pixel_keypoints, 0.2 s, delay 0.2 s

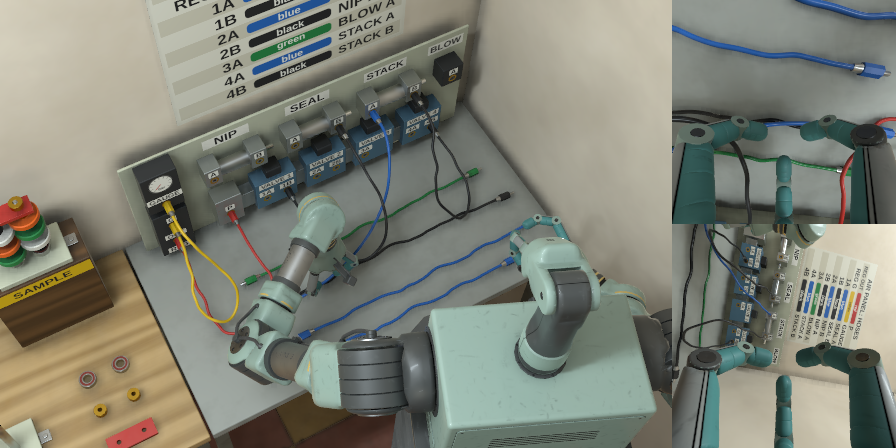R 334 14 1720, -73 -59 35, 20 -68 -71, 29, tips 0 -23 132, 20 11 133, -20 11 133. L -27 107 1928, 0 51 86, -37 80 -47, 40, tips 0 28 132, 24 -14 132, -24 -14 132. Base. Camera 1761, -1 -51 -86

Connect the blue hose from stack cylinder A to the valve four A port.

R730568500673524501682494499i500500500m500500500 L489547519485602518494571517t500498499i497502499m503502499 B500500500
